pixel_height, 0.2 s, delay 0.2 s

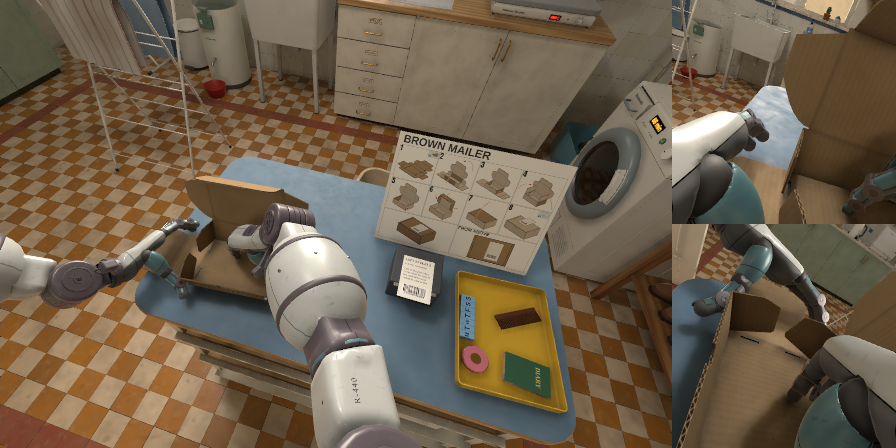R -181 708 412, 0 100 0, -86 0 52, 65, tips 22 0 153, 21 117 155, 8 54 93. L -331 705 423, 76 64 12, 15 0 -99, 119, tips 21 45 130, 30 -160 130, 6 -161 131. Base. Camera 730, 4 79 61, 100 -5 0

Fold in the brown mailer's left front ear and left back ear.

R254267004499500500484t501512502i502492502m500500500 L200251023500500500500t501500500 B500500500
